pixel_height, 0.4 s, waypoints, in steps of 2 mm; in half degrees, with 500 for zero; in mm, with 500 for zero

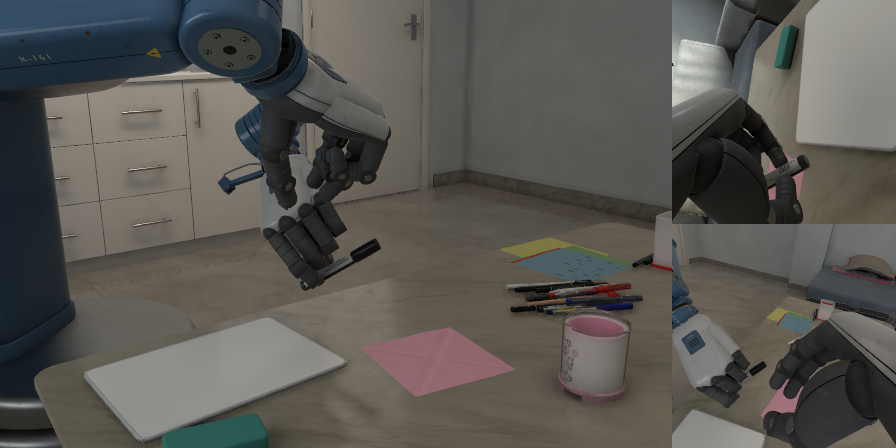R -38 154 744, -17 87 45, 79 -15 60, 26, tips 21 43 177, 34 90 178, 9 90 178, -14 57 94, -30 55 85. L -22 338 926, 52 85 -10, 14 4 99, 1, tips 24 -50 154, 26 -81 156, 9 -64 89, -15 -60 80, -31 -59 73. Camera 898, -1 26 97, 100 2 0

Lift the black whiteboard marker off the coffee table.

R313194365512480499501t500500500i500500501m500500500r500500500l500500500 L312281285504529478499t501487495i502513493m500500500r500500500l501500500
